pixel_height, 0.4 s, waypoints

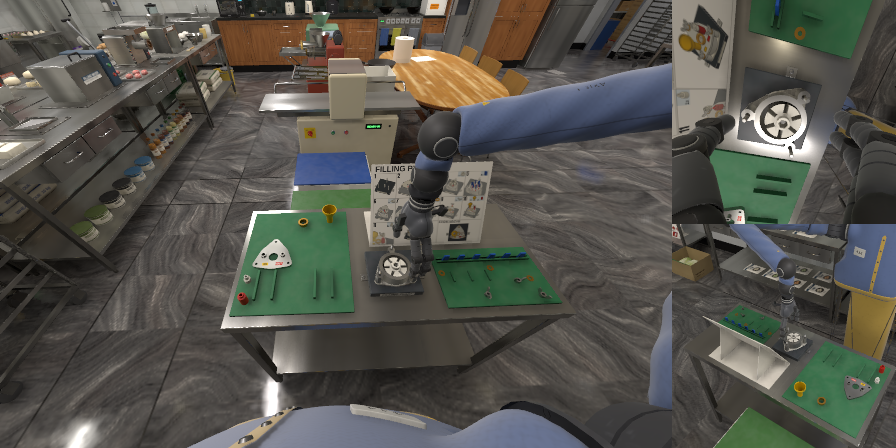R 212 583 433, 1 100 -5, 20 -5 -98, 130, tips 0 -77 176, 15 76 178, -15 76 178. Base. Camera 723, 0 73 68, 100 0 0

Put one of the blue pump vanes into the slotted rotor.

R430243134498553500473t500510500i500481500m500481500 B500500500
